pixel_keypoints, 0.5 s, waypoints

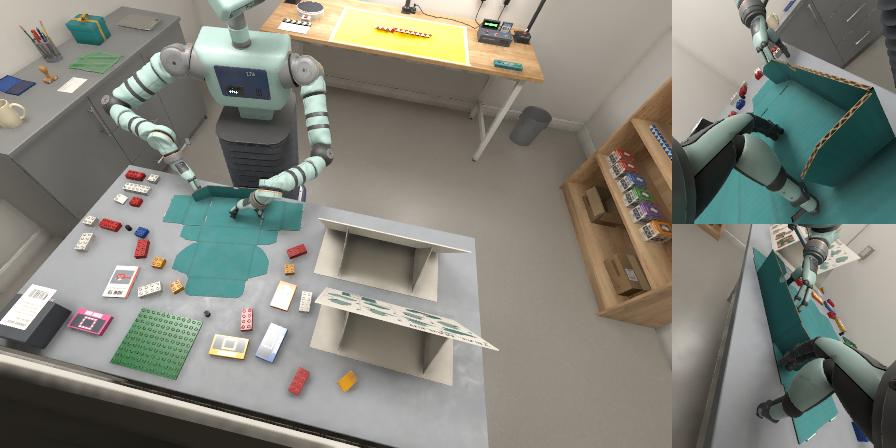R -549 -144 1173, -7 57 82, 67 64 -39, 57, tips 13 4 105, 18 74 106, 4 74 105. L -327 -30 1127, -11 58 81, 99 9 7, 81, tips 12 12 103, 18 -90 104, 3 -89 104. Base. Camera 1741, 7 -57 -82

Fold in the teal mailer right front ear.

R356414478367435489365461472t500500500i500500500m500500501 L407458508426490508399488509t502497501i500501500m500500501 B500500500
